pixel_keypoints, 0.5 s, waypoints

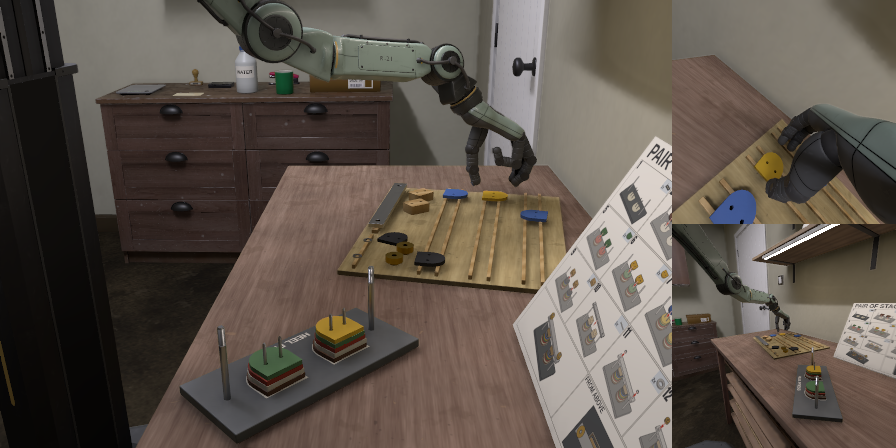R 328 -97 1347, 2 94 35, 100 -2 -1, 60, tips 19 16 149, 31 95 150, 8 95 150, -13 48 79. Base. Camera 452, -2 -94 -35

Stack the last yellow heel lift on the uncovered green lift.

R661367507636452507678450508t500500500i500500500r500500500 B500500500
